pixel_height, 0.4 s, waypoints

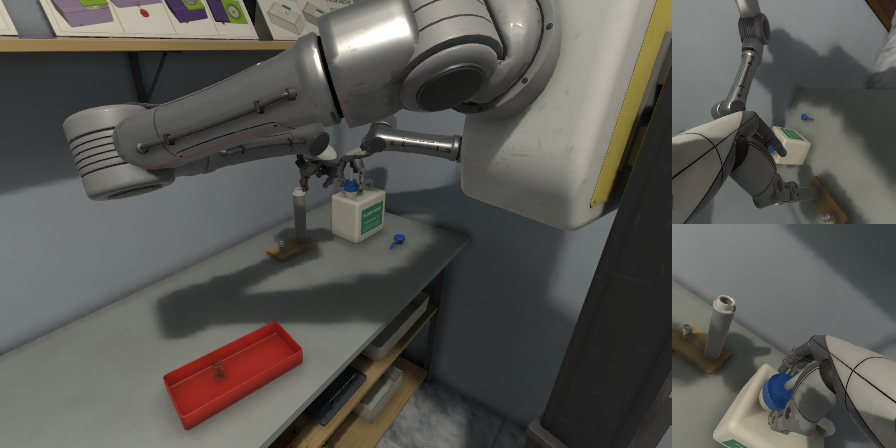R 53 426 1182, 0 100 -1, -75 1 67, 55, tips 13 16 133, 26 87 135, 6 87 136, -11 44 65. L -50 316 871, -25 87 42, -86 0 -52, 25, tips 14 -22 134, 16 -80 136, 7 -47 80, -11 -44 71. Base. Camera 629, 0 44 90, 100 0 0

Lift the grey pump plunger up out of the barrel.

R350184202501606499501t500499501i500500500m501500500r500499506 L315185312500500500499t500500500i500500500m500500500r500500499 B500500500
